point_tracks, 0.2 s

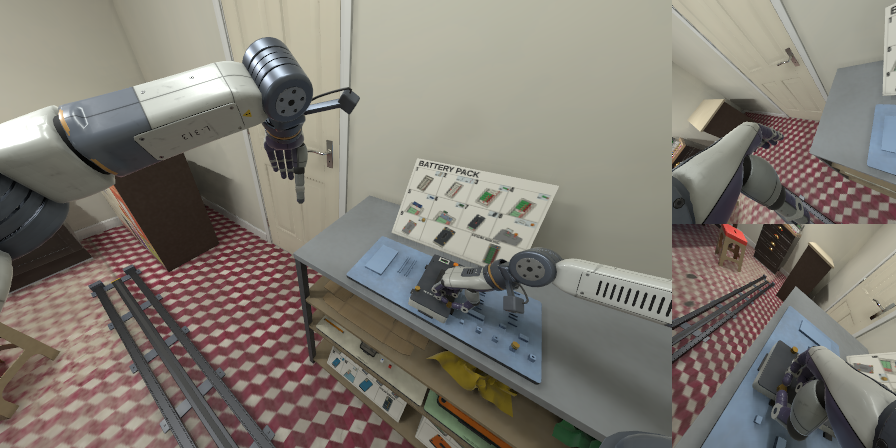R 298 212 590, 0 82 57, -79 -35 50, 2, tips 19 35 106, 18 58 108, 7 45 62, -10 42 56, -22 42 51. L -83 -85 488, 0 81 58, 23 57 -79, 96, tips 15 12 123, 21 -106 124, 4 -106 125, -13 -107 122, -28 -104 102. Base. Camera 556, 0 -81 -58
0: (463.0, 271.9, 0.521)
1: (452.4, 305.9, 0.584)
2: (443.7, 301.5, 0.595)
3: (0.019, 0.035, 0.106)
4: (0.018, 0.058, 0.108)
5: (0.007, 0.045, 0.062)
6: (-0.010, 0.042, 0.056)
7: (-0.022, 0.042, 0.051)
10: (290.4, 124.9, 0.418)
11: (299.5, 196.4, 0.442)
12: (294.6, 173.3, 0.534)
13: (0.015, 0.012, 0.123)
14: (0.021, -0.106, 0.124)
15: (0.004, -0.106, 0.125)
16: (-0.013, -0.107, 0.122)
17: (-0.028, -0.104, 0.102)
base: (0.000, 0.000, 0.000)

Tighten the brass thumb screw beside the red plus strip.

0: (462.2, 271.6, 0.524)
1: (451.4, 305.4, 0.587)
2: (443.6, 301.0, 0.598)
3: (0.021, 0.057, 0.091)
4: (0.023, 0.036, 0.092)
6: (-0.010, 0.042, 0.057)
10: (290.7, 125.2, 0.420)
11: (299.6, 196.3, 0.444)
12: (294.7, 173.4, 0.536)
